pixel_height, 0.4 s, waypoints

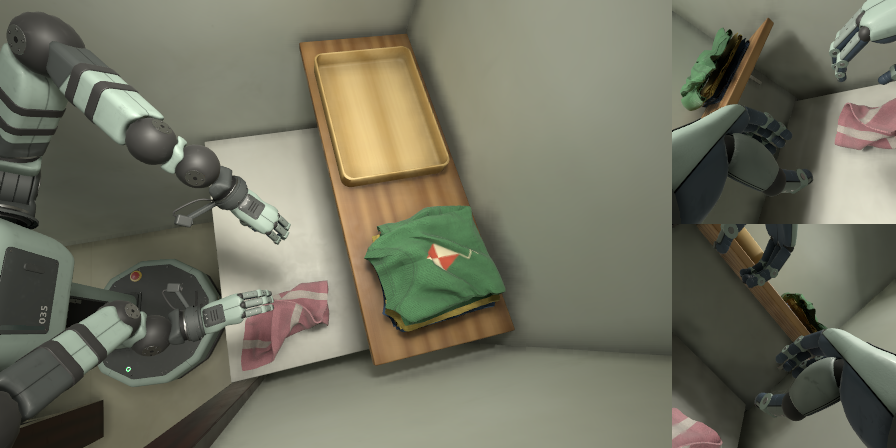R -92 709 64, 66 72 21, 69 -69 21, 40, tips 13 13 104, 18 66 105, 3 67 105, -11 67 102. L -81 656 196, 10 99 -4, -89 10 44, 40, tips 12 -13 104, 17 -65 106, 3 -66 106, -10 -66 102. Base. Camera 965, 9 94 32, 99 -10 0

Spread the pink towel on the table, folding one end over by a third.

R258310132493492520504t500498500i500502500m500502500r500502500 L281226165498474497502t500501500i500499500m500499500r500499500 B500500500
